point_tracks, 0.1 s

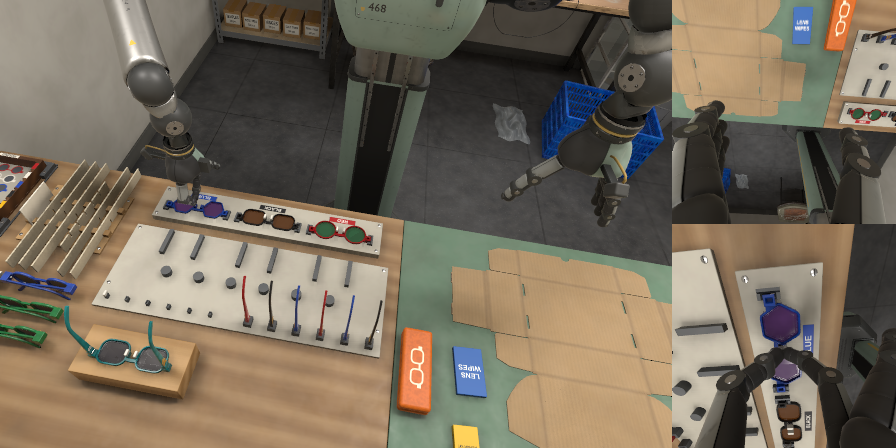R -338 -64 993, -8 61 78, 17 -77 62, 0, tips 0 -9 145, 23 102 129, 0 6 147, -23 102 129. L 361 -38 683, -7 61 79, -98 -17 4, 126, tips 0 76 145, 23 -74 147, 0 -74 147, -23 -74 147. Base. Camera 815, 8 -61 -79
0: (182.1, 159.0, 0.899)
1: (191.0, 199.2, 0.987)
2: (194.1, 193.1, 0.999)
3: (0.000, -0.009, 0.145)
4: (0.023, 0.102, 0.129)
5: (0.000, 0.006, 0.147)
6: (-0.023, 0.102, 0.129)
10: (597.6, 144.1, 0.588)
11: (511.0, 192.3, 0.686)
12: (600.8, 207.2, 0.680)
13: (0.000, 0.076, 0.145)
14: (0.023, -0.074, 0.147)
15: (0.000, -0.074, 0.147)
16: (-0.023, -0.074, 0.147)
base: (0.000, 0.000, 0.000)

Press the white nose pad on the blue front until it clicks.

0: (183.0, 162.0, 0.907)
1: (191.7, 201.6, 0.994)
2: (194.9, 195.4, 1.007)
3: (0.000, -0.005, 0.143)
4: (0.023, 0.096, 0.134)
5: (0.000, -0.001, 0.144)
6: (-0.023, 0.097, 0.134)
10: (597.8, 144.1, 0.588)
11: (511.1, 192.3, 0.686)
12: (600.9, 207.2, 0.680)
